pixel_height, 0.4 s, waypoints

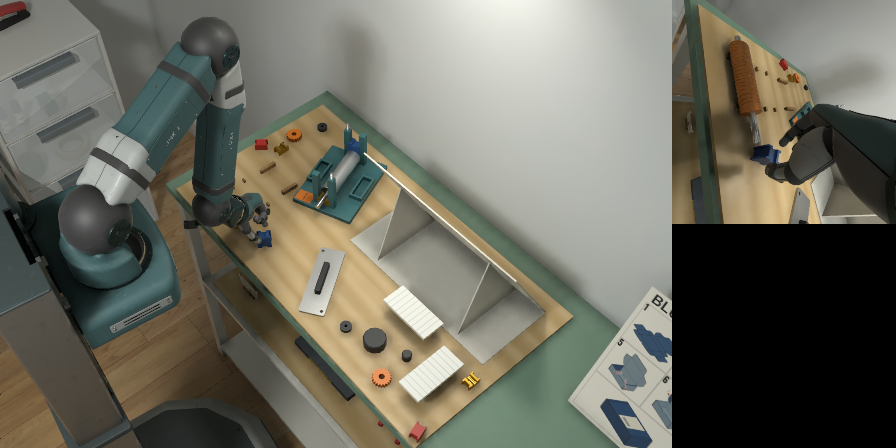R -203 1404 1095, 27 96 -7, 26 -1 96, 19, tips 15 23 125, 15 70 125, 6 43 74. Base. Camera 1467, -2 78 62, 100 2 0

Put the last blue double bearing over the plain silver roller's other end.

R258230062496464466501t500500500i500500500m500500500 B500500500
